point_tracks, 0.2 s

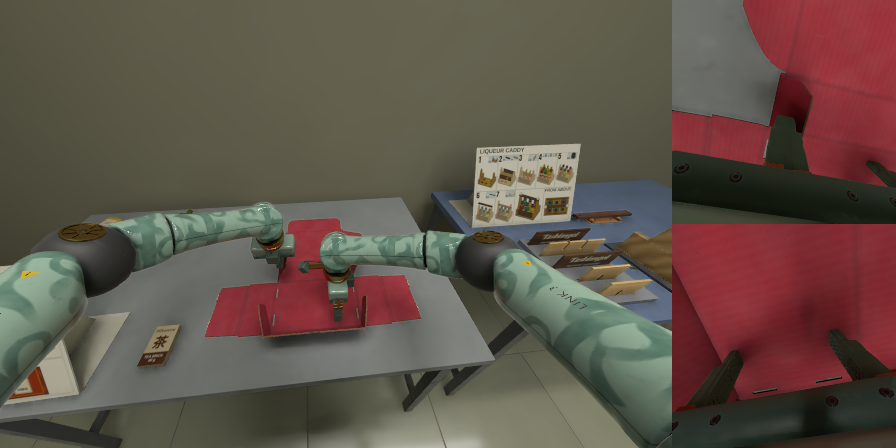R 1 220 652, -1 76 65, -8 -64 76, 100. L -173 122 689, -2 63 78, 100 -5 7, 0. Base. Camera 603, 0 -76 -65
0: (335.6, 272.8, 0.575)
1: (337.2, 318.3, 0.607)
2: (333.7, 281.1, 0.698)
10: (271.2, 240.6, 0.596)
11: (282.2, 262.6, 0.690)
12: (275.6, 263.0, 0.689)
base: (0.000, 0.000, 0.000)

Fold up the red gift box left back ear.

0: (335.9, 275.6, 0.582)
1: (337.3, 320.3, 0.614)
2: (333.7, 283.2, 0.705)
10: (278.7, 245.9, 0.603)
11: (288.6, 265.2, 0.701)
12: (282.0, 265.6, 0.699)
